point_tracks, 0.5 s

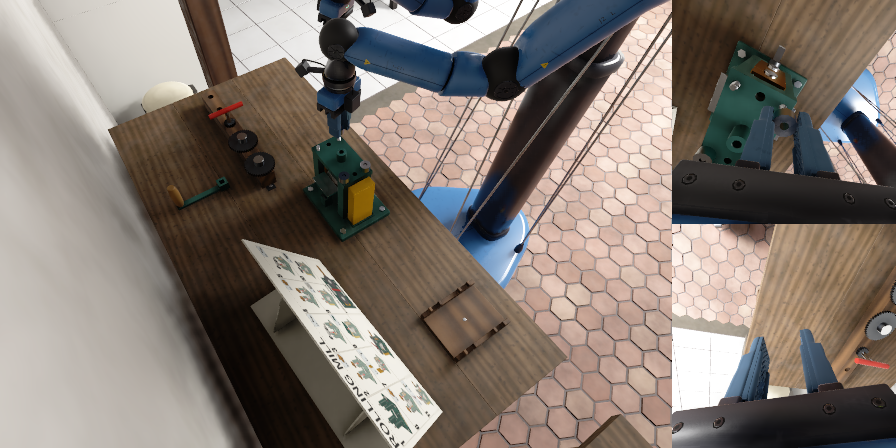R -13 -463 1043, -16 55 82, -46 69 -55, 34. L 8 -226 946, 1 53 85, 62 -67 41, 23. Base. Camera 880, -1 -53 -85
0: (337.4, -3.3, 0.944)
1: (334.8, 38.9, 1.057)
2: (325.0, 48.4, 1.028)
10: (338.2, 84.4, 0.844)
11: (344.2, 121.2, 0.955)
12: (332.7, 131.8, 0.937)
base: (0.000, 0.000, 0.000)

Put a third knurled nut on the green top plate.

0: (336.6, -3.2, 0.945)
1: (334.1, 39.1, 1.058)
2: (324.3, 48.5, 1.029)
10: (337.6, 84.7, 0.844)
11: (340.6, 124.3, 0.950)
12: (335.2, 129.2, 0.942)
